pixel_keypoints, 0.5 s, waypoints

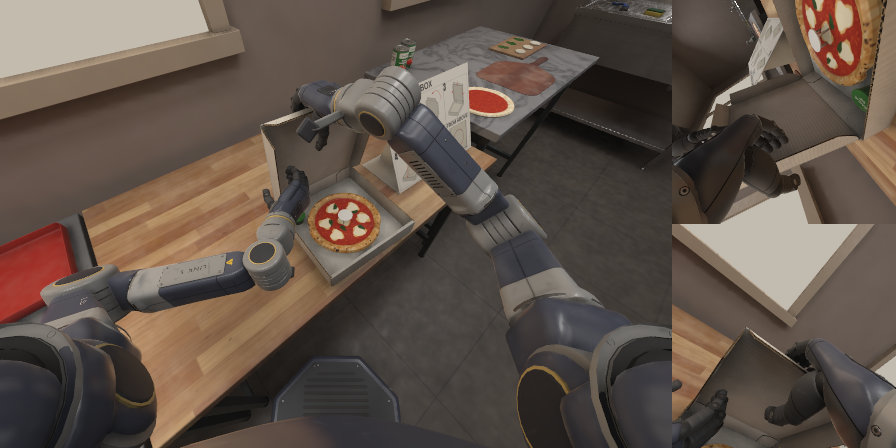R -59 -206 511, -27 21 94, -52 -86 4, 72, tips 15 3 124, 21 91 125, 4 90 125, -12 91 122, -27 89 109. L -136 -89 573, -57 -55 61, -82 47 -34, 50, tips 15 -15 125, 21 -79 126, 4 -80 125, -13 -80 122, -27 -81 109. Base. Head 0 54. Camera 602, 0 -59 -81

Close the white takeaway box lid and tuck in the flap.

R484295502482382501461332501t500501500i500500500m500500500r500500500l499505499 L439513432403477440432457442t500500500i500500500m500500500r500500500l500501500 B500500500
